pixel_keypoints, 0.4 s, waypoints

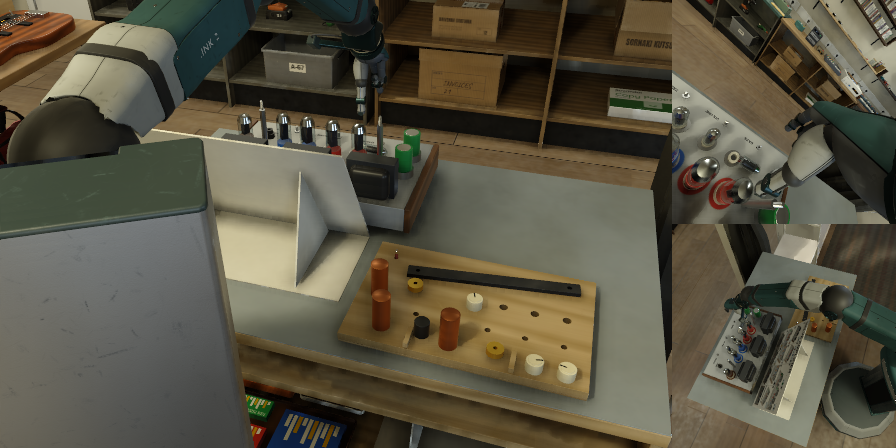R 71 -255 1317, 4 81 58, 40 -55 74, 62, tips 16 -5 124, 16 100 125, 6 44 74. Base. Camera 767, -3 -81 -59

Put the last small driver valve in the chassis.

R532226510534320512540307495t499525500i499479500m500500500 B500500500
